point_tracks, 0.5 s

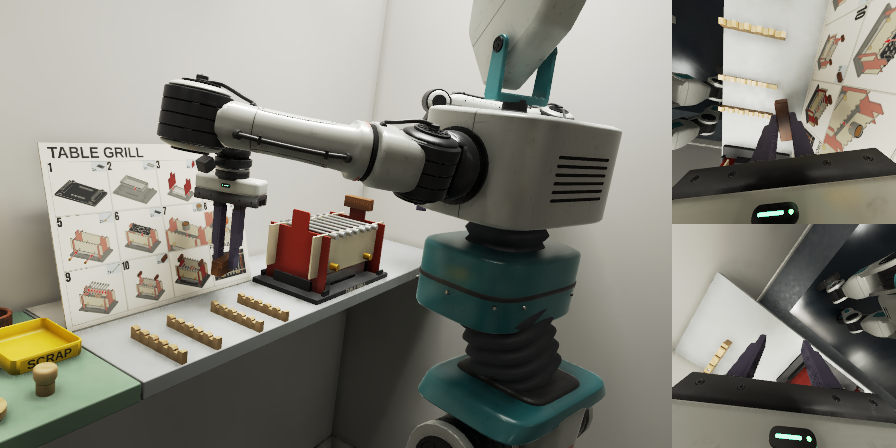R 219 -54 1369, -11 97 22, -8 21 -97, 66. L -215 71 1029, -12 97 22, -96 -17 24, 21. Base. Camera 397, 12 -97 -21
0: (426.5, 156.1, 1.342)
1: (418.1, 199.5, 1.410)
2: (420.8, 205.3, 1.327)
10: (229.4, 199.4, 1.003)
11: (215.1, 257.6, 1.034)
12: (234.2, 261.7, 1.024)
base: (0.000, 0.000, 0.000)

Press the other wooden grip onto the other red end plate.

0: (426.5, 156.2, 1.342)
1: (418.1, 199.6, 1.410)
2: (420.8, 205.4, 1.327)
10: (247.1, 169.4, 1.007)
11: (236.7, 229.8, 1.032)
12: (247.1, 230.8, 1.034)
base: (0.000, 0.000, -0.001)
